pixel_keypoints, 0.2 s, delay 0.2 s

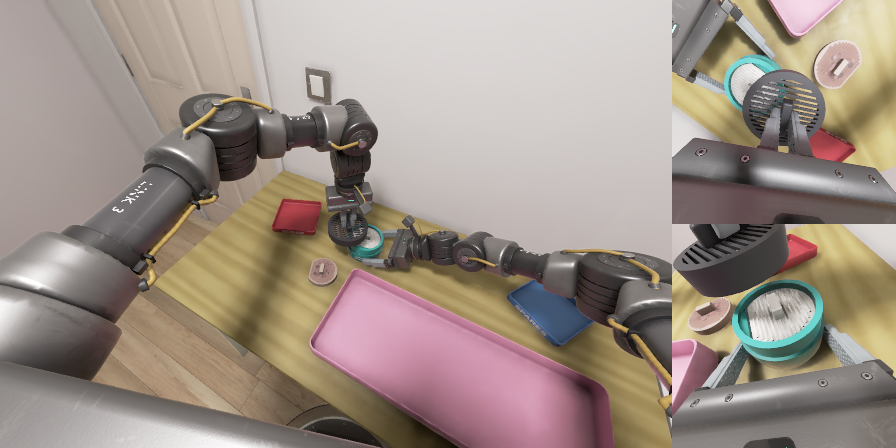R 117 72 788, -78 5 63, 44 -67 60, 106. L 33 -6 712, 2 65 76, -99 13 -9, 12. Base. Camera 654, 0 -67 -74

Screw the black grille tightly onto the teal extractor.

R574534500530555504543514497 L530461518525505525533504519 B500500500
